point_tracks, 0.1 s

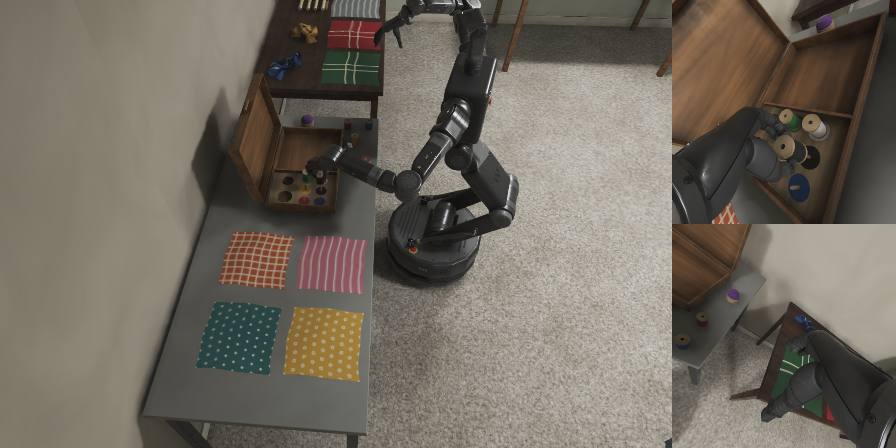R 250 -850 2219, 1 62 78, -99 -12 12, 96, tips 15 -12 123, 21 106 124, 4 106 125, -13 107 122, -28 104 102. L -69 -200 1971, 2 62 78, 70 55 -45, 29, tips 15 -23 124, 24 -69 125, 6 -66 125, -10 -43 56, -22 -42 51. Base. Camera 2336, -2 -62 -78
0: (389.5, 19.6, 2.125)
1: (399.8, 44.9, 2.212)
2: (375.4, 43.0, 2.226)
3: (0.015, -0.012, 0.123)
4: (0.021, 0.106, 0.124)
5: (0.004, 0.106, 0.125)
6: (-0.013, 0.107, 0.122)
7: (-0.028, 0.104, 0.102)
10: (317.3, 154.7, 1.877)
11: (322.6, 178.5, 1.960)
12: (314.6, 172.7, 1.982)
13: (0.015, -0.023, 0.124)
14: (0.024, -0.069, 0.125)
15: (0.006, -0.066, 0.125)
16: (-0.010, -0.043, 0.056)
17: (-0.022, -0.042, 0.051)
base: (0.000, 0.000, 0.000)

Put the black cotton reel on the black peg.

0: (389.5, 19.5, 2.125)
1: (399.8, 44.9, 2.212)
2: (375.4, 42.9, 2.225)
10: (317.5, 155.8, 1.881)
11: (321.6, 178.7, 1.968)
12: (316.0, 174.6, 1.983)
13: (0.017, -0.043, 0.119)
14: (0.022, -0.057, 0.122)
15: (0.006, -0.058, 0.122)
16: (-0.011, -0.043, 0.055)
